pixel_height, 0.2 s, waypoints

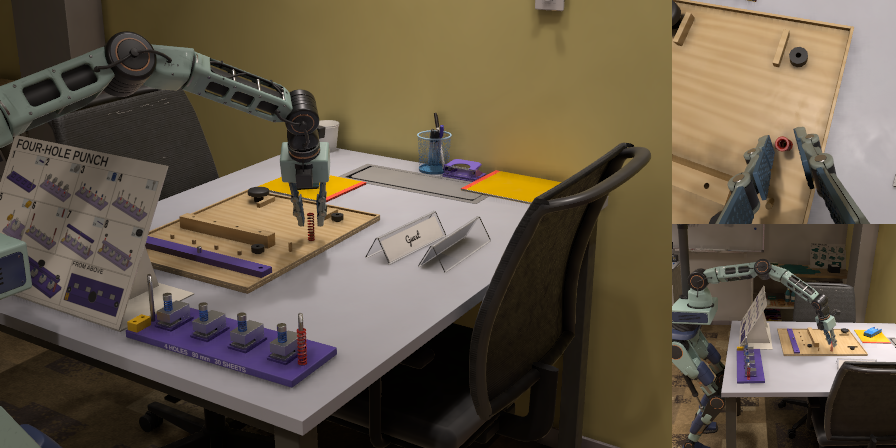R -69 697 1978, 3 90 44, 100 0 -6, 28. Base. Camera 762, -1 34 94, 100 2 0

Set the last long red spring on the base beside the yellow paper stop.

R310214066500501500480 B500500500
